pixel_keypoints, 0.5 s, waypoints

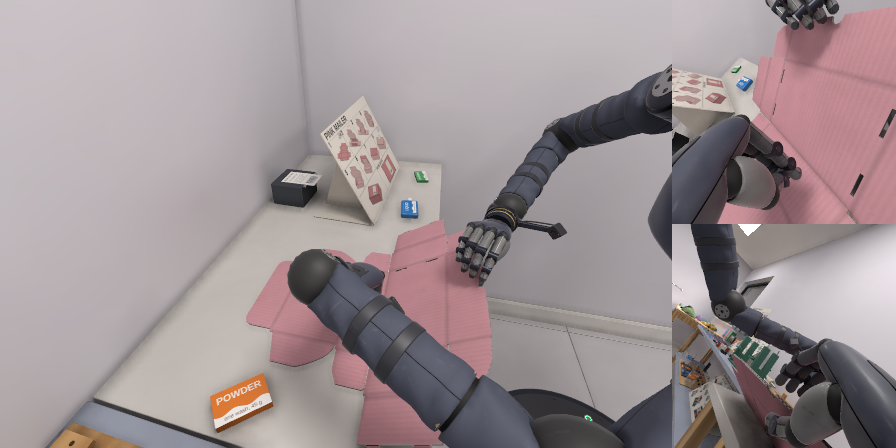R 266 96 594, -48 86 -20, -38 -41 -83, 31, tips 14 24 125, 21 70 126, 4 70 125, -12 71 122, -28 72 109. L 61 162 603, 10 77 64, -54 58 -61, 0, tips 13 -51 118, 24 -44 123, 2 -52 126, -12 -51 122, -28 -53 110. Base. Camera 543, -4 -83 -56

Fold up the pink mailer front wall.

R679551552647627558644615570t501500500i500501500l500500500 L558565507555631515555617517t499508502i500493503m501501499r500499500l500500500 B500500500
